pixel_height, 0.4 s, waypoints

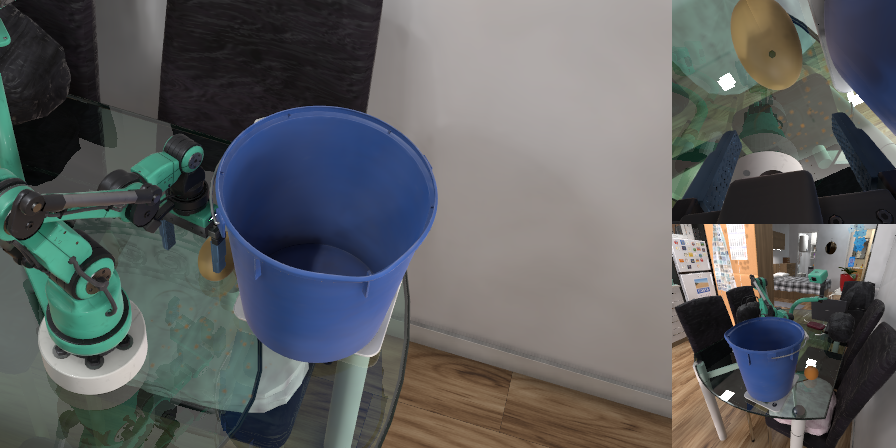R -103 1186 864, 6 99 -15, 85 -13 -51, 76. Camera 1275, 7 79 61, 100 -8 0

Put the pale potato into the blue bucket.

R208234075486479503496
